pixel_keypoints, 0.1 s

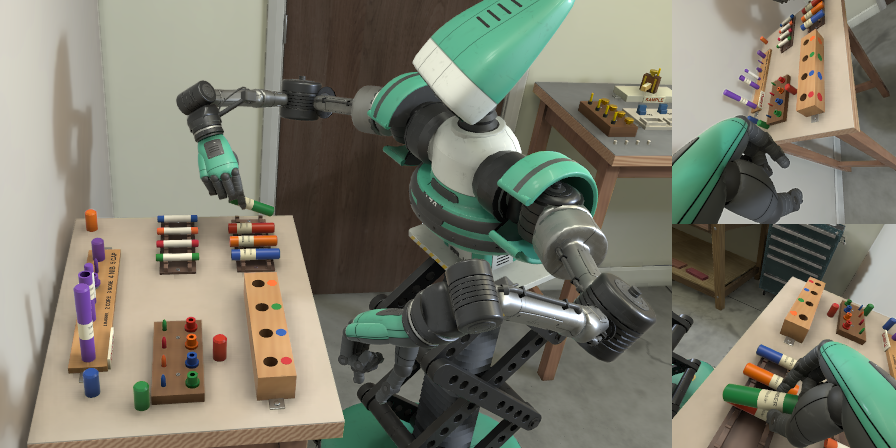R -192 -50 1528, 26 80 54, 22 49 -84, 9, tips 15 29 124, 15 62 125, 7 44 66, -10 42 58, -21 40 53. L 45 201 953, -23 89 40, 66 44 -61, 14, tips 15 -26 125, 15 -67 126, 6 -43 74, -10 -40 66, -22 -39 59. Base. Camera 843, 9 -85 -51

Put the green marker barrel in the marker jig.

R397383475407461472409468476t500505499i500495499m500500500r500500500l501500500 L558616500542746501526726499t499500500i500500500m500500501r500500500l500500500 B500500500
